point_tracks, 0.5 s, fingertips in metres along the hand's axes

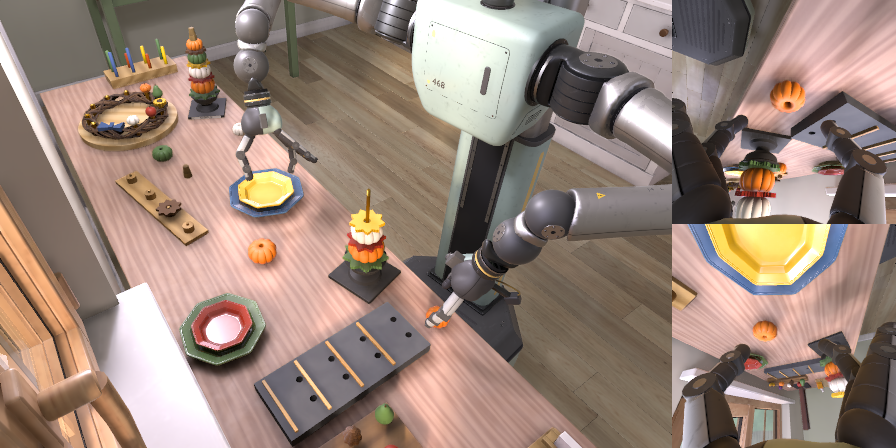R -154 -126 1147, 14 95 28, 96 -20 20, 80, tips 0 -50 145, 23 101 131, 0 48 147, -23 103 129. L 207 152 974, -37 53 76, -45 62 -65, 86, tips 0 53 145, 23 -103 129, 0 -50 147, -23 -102 129. Base. Camera 839, -1 -73 -68
0: (259.7, 117.0, 1.113)
1: (247.6, 172.9, 1.136)
2: (290.0, 165.3, 1.157)
3 thumb: (0.000, -0.050, 0.145)
4 index: (0.023, 0.101, 0.131)
5 middle: (0.000, 0.048, 0.147)
6 ring: (-0.023, 0.103, 0.129)
10: (475.3, 272.1, 0.883)
11: (431.2, 319.7, 0.940)
12: (447.6, 281.4, 1.009)
13 thumb: (0.000, 0.053, 0.145)
14 index: (0.023, -0.103, 0.129)
15 middle: (0.000, -0.050, 0.147)
16 ring: (-0.023, -0.102, 0.129)
base: (0.000, 0.000, 0.000)

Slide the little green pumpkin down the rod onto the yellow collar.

0: (227.0, 109.0, 1.185)
1: (212.6, 160.2, 1.215)
2: (253.6, 156.9, 1.223)
4 index: (0.023, 0.103, 0.129)
10: (475.2, 271.9, 0.883)
11: (431.0, 319.7, 0.940)
12: (447.5, 281.2, 1.009)
16 ring: (-0.023, -0.103, 0.129)
